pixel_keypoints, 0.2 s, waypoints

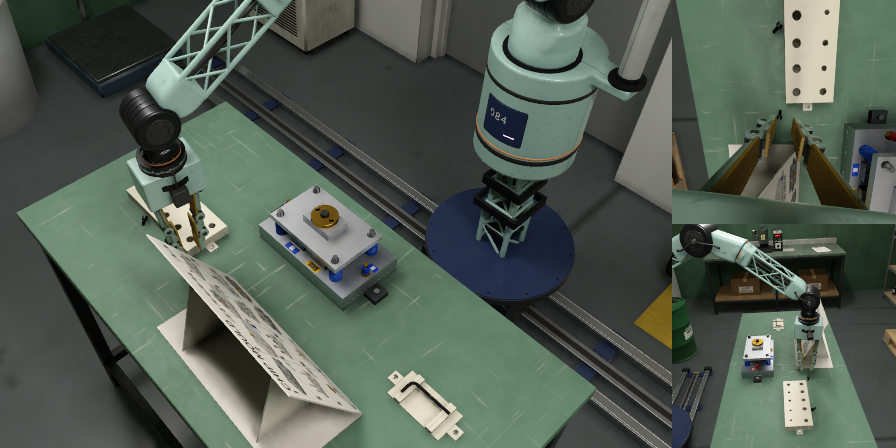R -311 39 1449, 3 65 76, 84 -43 34, 31. Base. Camera 1198, -1 -66 -75

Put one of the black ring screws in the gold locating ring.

R341481515340546514362531514 B500500500
